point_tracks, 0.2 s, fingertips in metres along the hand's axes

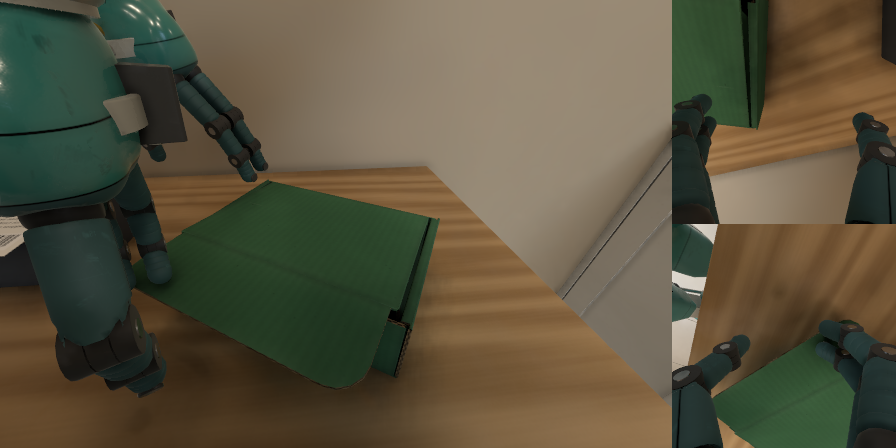R -122 53 160, -9 84 54, -55 -49 68, 63, tips 0 -41 146, 12 40 147, -12 39 147. L -163 -81 310, 9 70 71, -93 -19 30, 126, tips 0 75 145, 12 -74 146, -12 -74 147. Base. Head 12 35. Camera 240, 0 -82 -57
0: (34.4, 94.8, 0.095)
1: (142.1, 366.7, 0.132)
2: (137.8, 267.3, 0.188)
3 thumb: (0.000, -0.041, 0.146)
4 index: (0.012, 0.040, 0.147)
5 middle: (-0.012, 0.039, 0.147)
10: (136.5, 34.3, 0.225)
11: (155.8, 149.9, 0.332)
12: (250.5, 163.0, 0.288)
13 thumb: (0.000, 0.075, 0.145)
14 index: (0.012, -0.074, 0.146)
15 middle: (-0.012, -0.074, 0.147)
base: (0.000, 0.000, 0.000)
head: (0.209, 0.610)

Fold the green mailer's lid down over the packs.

0: (54.0, 104.7, 0.099)
1: (181.0, 354.7, 0.141)
2: (138.7, 273.2, 0.189)
5 middle: (-0.012, 0.040, 0.146)
10: (204.4, 38.9, 0.244)
11: (202.3, 146.8, 0.351)
12: (297.7, 158.7, 0.306)
13 thumb: (0.000, 0.076, 0.145)
15 middle: (-0.012, -0.074, 0.146)
head: (0.211, 0.610)
